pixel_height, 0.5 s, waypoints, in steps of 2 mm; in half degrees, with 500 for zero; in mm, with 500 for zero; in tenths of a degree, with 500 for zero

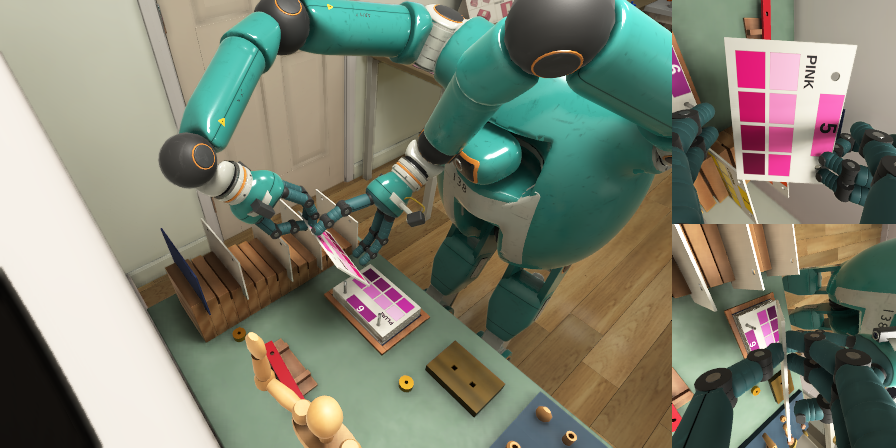R -61 481 525, 58 75 31, 66 -66 36, 0, tips 0 -7 145, 12 7 146, -12 7 147. L 6 513 504, -70 60 -39, -53 -80 -29, 120, tips 0 69 145, 12 -68 146, -12 -68 146. Base. Camera 1472, -1 68 73, 100 1 0

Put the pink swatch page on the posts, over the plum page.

R303220495t500524485i500480490m500479489 L336248475500502502485t500493500i500510500m500509500 B501500500
